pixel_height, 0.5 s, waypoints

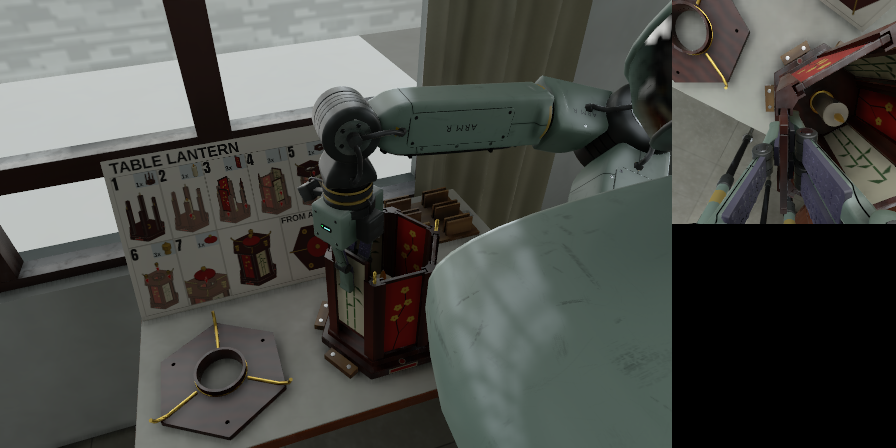R 1 473 472, 0 100 0, 68 0 73, 4. Base. Camera 653, -3 62 79, 100 4 0

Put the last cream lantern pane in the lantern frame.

R351293147500500500496 B500500500
